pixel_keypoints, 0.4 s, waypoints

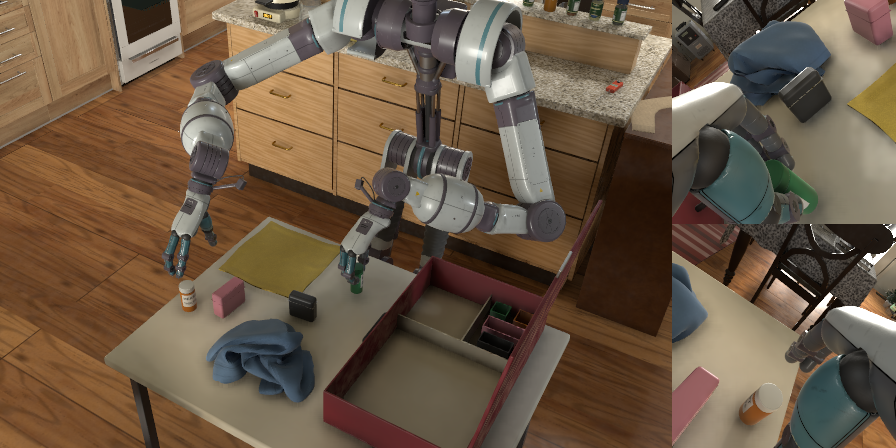R -363 81 1894, -1 80 60, -52 51 -69, 119, tips 21 -14 152, 30 130 154, 6 130 155. L 54 124 1944, -1 80 60, 60 -48 65, 24, tips 22 -36 153, 30 -80 154, 6 -81 154. Base. Camera 1360, 1 -80 -60

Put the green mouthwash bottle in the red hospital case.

R354490500 L530478469532530469525539473t501484496i500510497m500506498 B500500500
